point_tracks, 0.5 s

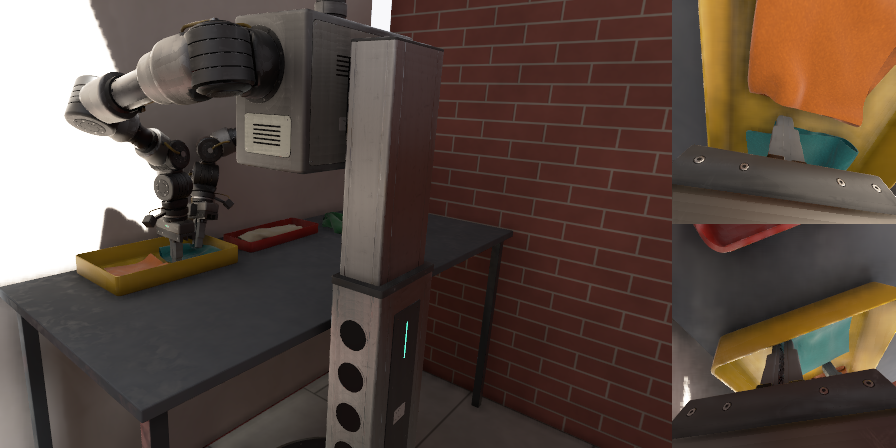R -409 58 1384, -8 99 -11, 76 -1 -66, 3. L -426 104 1255, -4 97 25, -76 -19 62, 0. Base. Camera 448, 4 -97 -25
0: (201.1, 202.7, 1.398)
1: (194.2, 242.7, 1.392)
2: (198.7, 242.8, 1.376)
10: (174.1, 218.3, 1.225)
11: (174.0, 260.9, 1.261)
12: (178.2, 262.7, 1.249)
base: (0.000, 0.000, 0.000)

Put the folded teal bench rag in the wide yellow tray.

0: (201.0, 202.7, 1.398)
1: (194.5, 242.7, 1.391)
2: (198.3, 242.8, 1.378)
10: (177.9, 219.8, 1.217)
11: (177.8, 262.6, 1.253)
12: (182.0, 264.4, 1.241)
base: (0.000, 0.000, 0.001)
